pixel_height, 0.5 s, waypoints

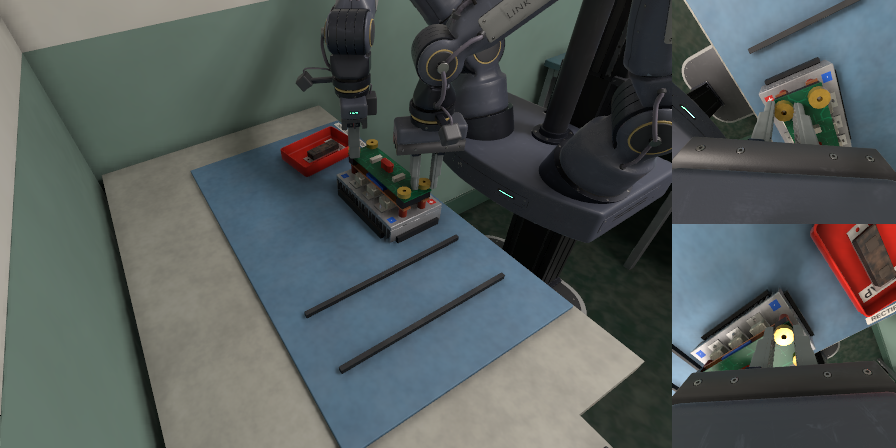R 9 443 703, 0 100 0, -3 0 100, 22. L 132 443 580, 0 100 0, -100 0 -3, 22. Base. Camera 551, -4 68 73, 100 6 0

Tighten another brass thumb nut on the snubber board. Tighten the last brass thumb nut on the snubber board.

R353147109500628500478 L423180109500627500478 B500500500
